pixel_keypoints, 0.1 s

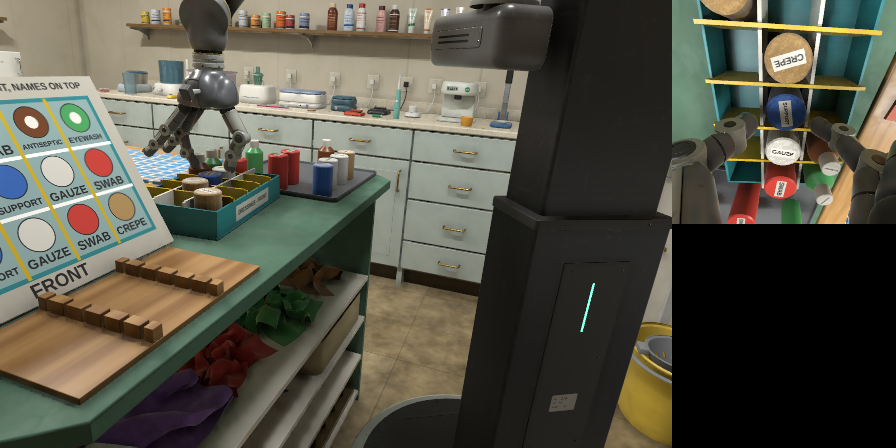R -253 -131 959, -6 94 33, -97 -13 22, 55, tips 0 -40 175, 30 123 159, 0 38 178, -30 120 161. Base. Camera 1109, 5 -94 -33

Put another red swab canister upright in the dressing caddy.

R383294516402386515367381516t500500500i500501499m500500500r500505495 B500500500
